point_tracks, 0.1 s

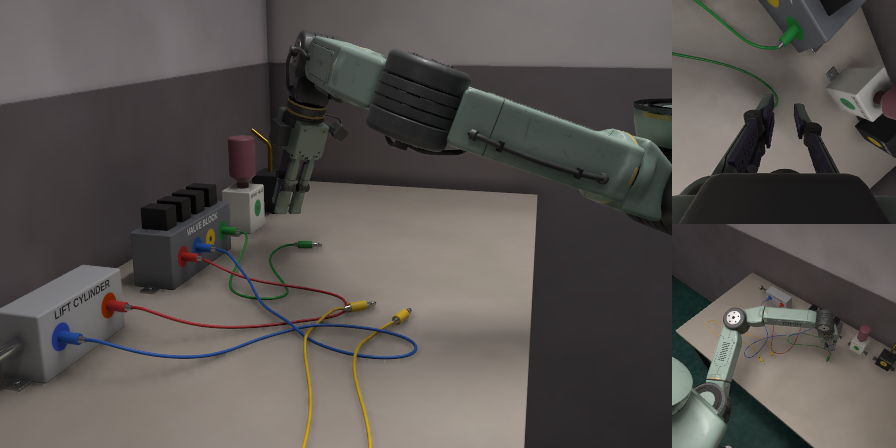R -86 -42 1201, -24 88 41, -47 -47 74, 26. Base. Camera 380, 0 -96 -28
0: (299.5, 131.2, 1.152)
1: (289.4, 203.9, 1.184)
2: (278.1, 191.7, 1.218)
base: (0.000, 0.000, 0.000)

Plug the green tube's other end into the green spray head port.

0: (296.1, 133.0, 1.168)
1: (292.7, 207.0, 1.187)
2: (288.7, 198.3, 1.229)
